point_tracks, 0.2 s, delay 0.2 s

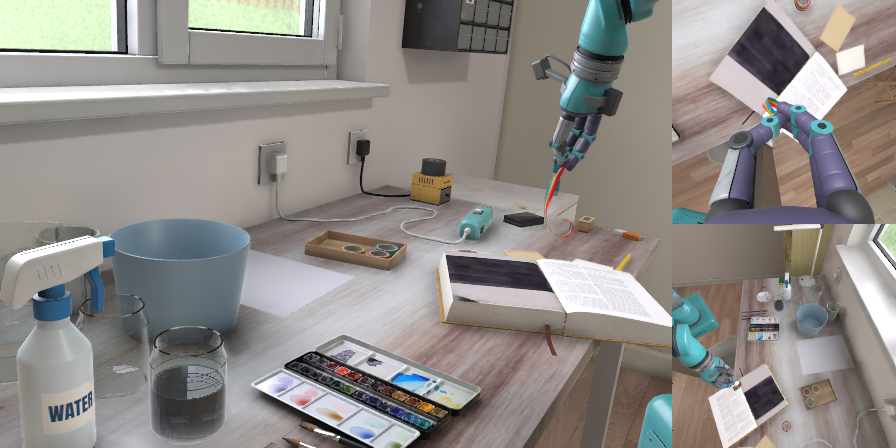R 320 -92 909, -8 80 59, 79 -32 53, 0, tips 0 -2 122, 10 0 124, -10 2 124. Camera 1132, 7 -96 -27
0: (590.8, 76.8, 0.838)
1: (559.7, 159.0, 0.904)
2: (568.3, 155.2, 0.915)
3: (0.000, -0.002, 0.122)
4: (0.010, 0.000, 0.124)
5: (-0.010, 0.002, 0.124)

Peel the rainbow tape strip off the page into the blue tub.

0: (590.9, 77.2, 0.838)
1: (559.7, 159.2, 0.904)
2: (568.4, 155.5, 0.915)
3: (0.000, 0.008, 0.116)
4: (0.010, -0.010, 0.119)
5: (-0.010, -0.009, 0.119)
